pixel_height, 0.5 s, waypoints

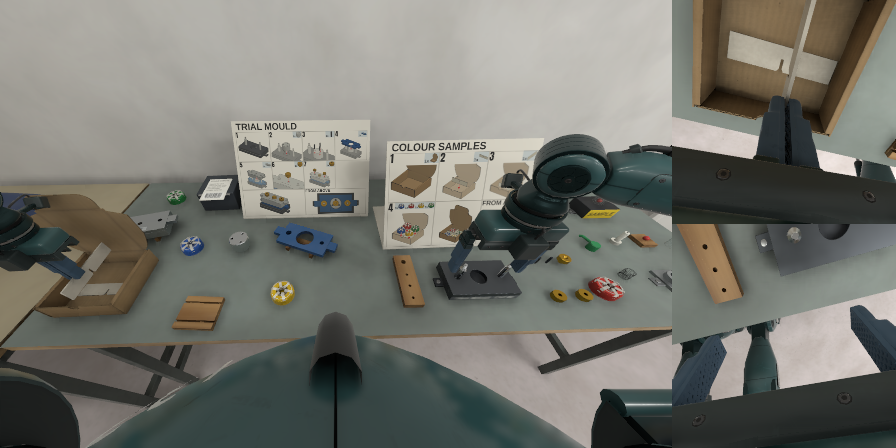R 282 355 237, 1 100 -1, 100 -1 -1, 110. L -573 425 263, -1 100 1, 100 1 8, 2. Base. Head 0 46. Camera 533, 0 72 70, 100 0 0

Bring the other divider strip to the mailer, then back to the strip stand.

R485264178 L111283110501434499501 B500500500
